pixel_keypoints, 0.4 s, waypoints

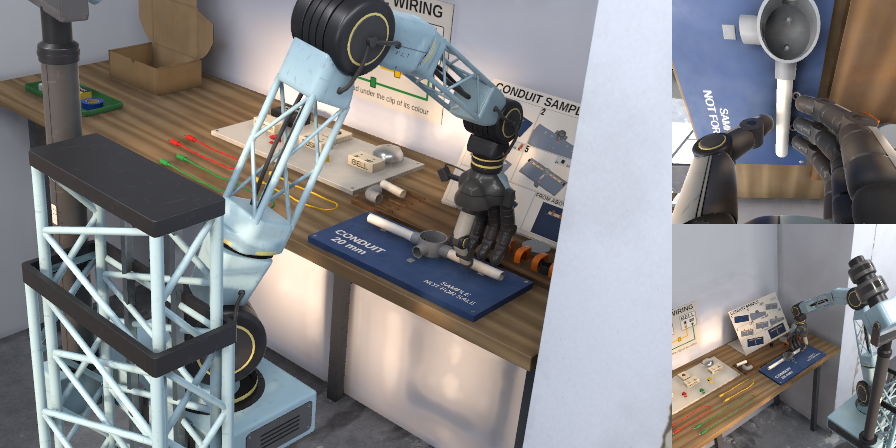R 269 55 1885, -5 90 44, 69 -28 66, 25, tips 0 -26 176, 30 22 178, 0 23 178, -30 23 178. Base. Camera 896, 5 -90 -43

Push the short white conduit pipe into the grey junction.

R647439494632530493648518495t500497500i500504499m500503500r500503500 B500500500
